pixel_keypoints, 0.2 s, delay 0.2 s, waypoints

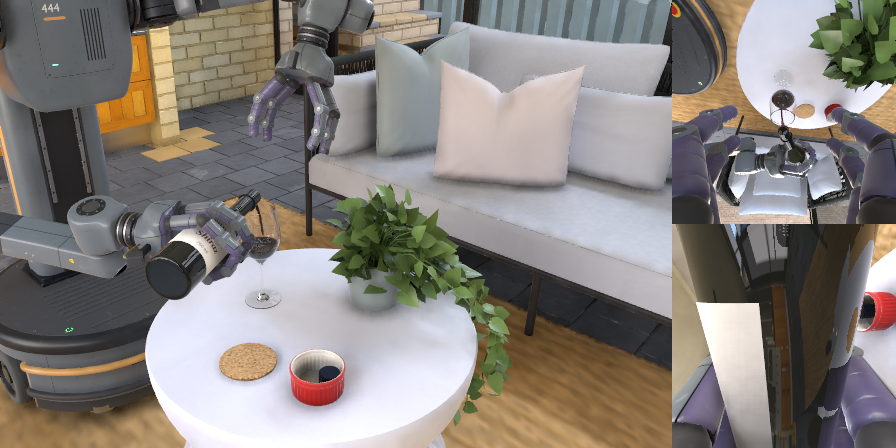R -150 36 965, 96 14 -26, -1 89 45, 0, tips 22 -7 172, 22 7 170, -22 7 170, -22 -7 170. L -90 -167 1185, -24 97 7, 83 24 -50, 119, tips 22 69 176, 22 -69 176, -22 -69 176, -22 70 176. Camera 1137, 0 -90 -43

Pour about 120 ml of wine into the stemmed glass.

R339514500405521499406541501t500518491i500476487m500476487r500525487 L467279500483379499424361502t500500500i500500500m500500500r500500500
